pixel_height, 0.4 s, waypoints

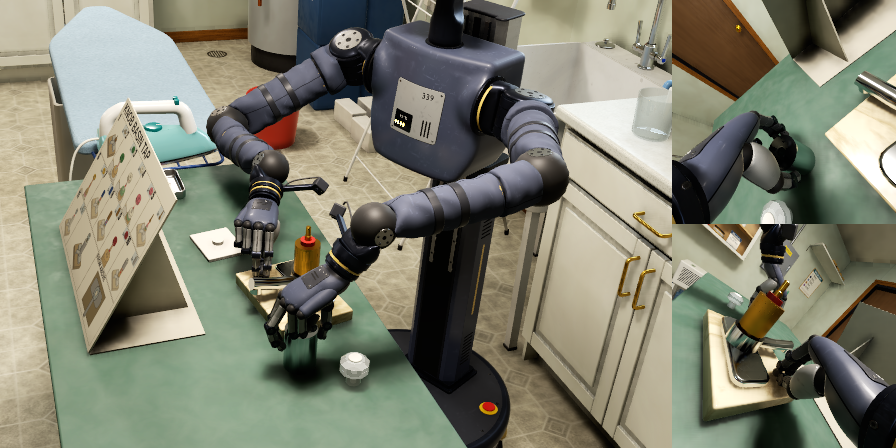R -80 883 1352, -5 85 -52, -7 -52 -85, 0, tips 16 48 122, 25 53 126, 6 51 126, -10 42 58, -22 42 53. L -2 861 1133, 0 100 0, 93 0 36, 54, tips 15 -12 124, 24 -82 125, 6 -82 125, -10 -40 66, -22 -39 59. Camera 919, 3 50 87, 100 -6 0

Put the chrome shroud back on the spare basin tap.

R260276020503500499500t500501500i498495498m500494497r500500500l500500500 L299338054500500500492t500498500i500505500m500506500r500501500l500500500
